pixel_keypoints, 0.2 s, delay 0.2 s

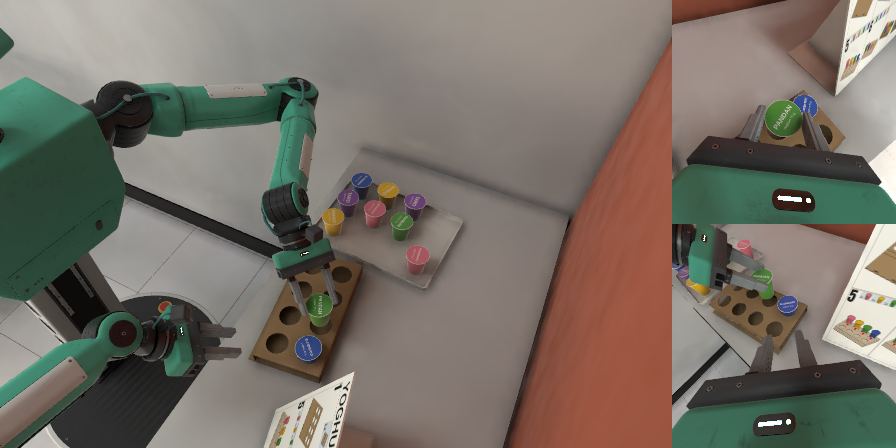R -189 213 903, 72 20 66, 35 71 -60, 32. L -34 157 996, 31 95 9, -91 32 -27, 53. Base. Camera 982, -1 -64 -77

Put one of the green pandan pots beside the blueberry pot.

R332670500 L463541515467633516498615514 B500500500
